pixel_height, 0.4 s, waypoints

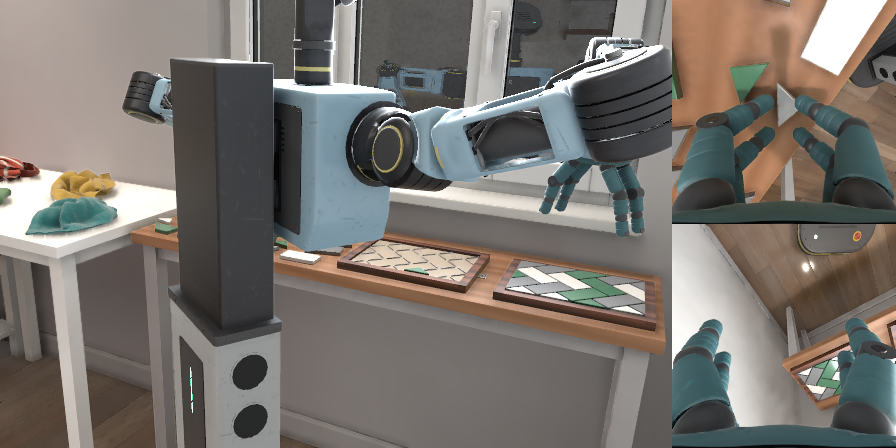R 387 231 873, 0 100 0, -54 0 84, 112, tips 19 -66 131, 19 66 131, -19 66 131, -19 -66 131. L -161 462 1456, 0 100 0, -2 0 -100, 19, tips 19 18 131, 19 -17 131, -19 -17 131, -19 17 131. Base. Camera 506, 1 28 96, 100 -3 0

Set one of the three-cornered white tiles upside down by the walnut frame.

R589214275t500500500i500500500m500500500r500500500 L266245015501500500503t500501500i500498500m500498500r500502500 B500500500
